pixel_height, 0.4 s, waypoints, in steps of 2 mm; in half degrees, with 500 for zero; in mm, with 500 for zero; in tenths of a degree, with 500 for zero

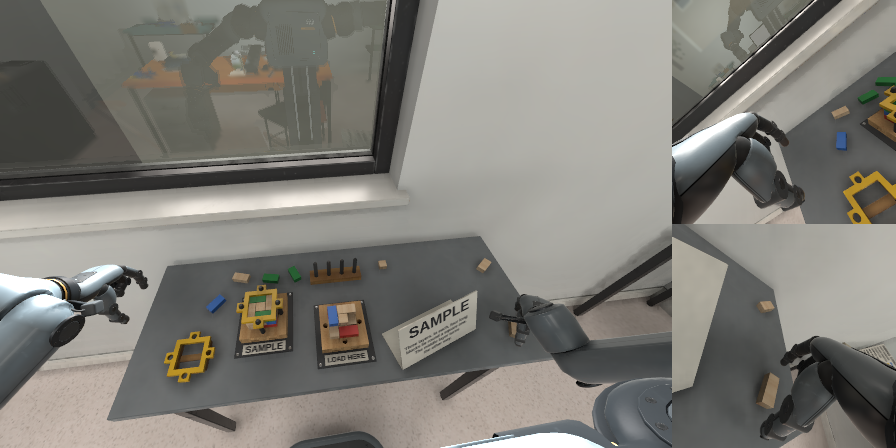R 484 670 277, 20 98 -8, 52 -3 85, 56, tips 16 -3 124, 28 95 125, 6 44 75, -13 40 66. L -446 520 267, 1 100 0, 12 0 -99, 40, tips 17 -7 124, 27 -85 125, 6 -43 75, -13 -41 66. Base. Camera 1517, 0 72 69, 100 0 0

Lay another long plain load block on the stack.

R518325415500500500481t500514500i499486500m500500500r500500500 L130299498501499500501t500501500i500500500m500500500r500500500 B500500500
